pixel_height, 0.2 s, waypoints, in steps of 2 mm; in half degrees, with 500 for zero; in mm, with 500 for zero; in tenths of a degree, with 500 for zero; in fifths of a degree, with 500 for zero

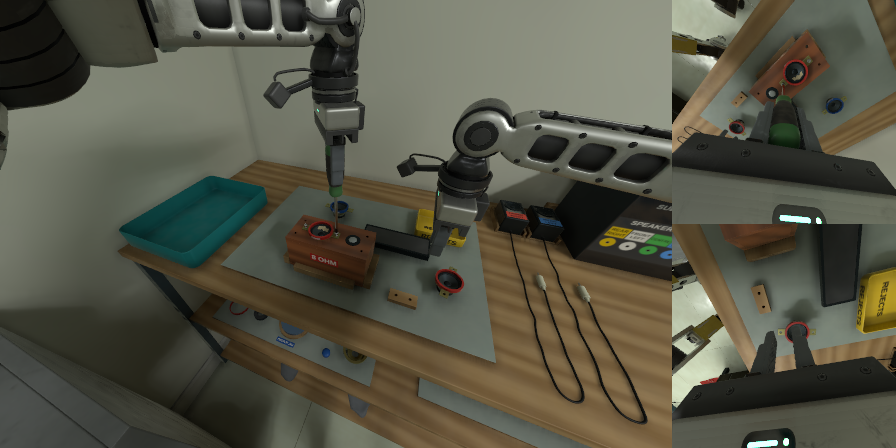R 189 299 299, 1 100 0, 36 -1 93, 22. L -3 192 373, 1 100 1, -22 -1 97, 29. Base. Head 0 40. Camera 1294, 0 64 77, 100 0 0

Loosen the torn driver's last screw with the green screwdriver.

R426238500 L334171552499500500471 B500500500
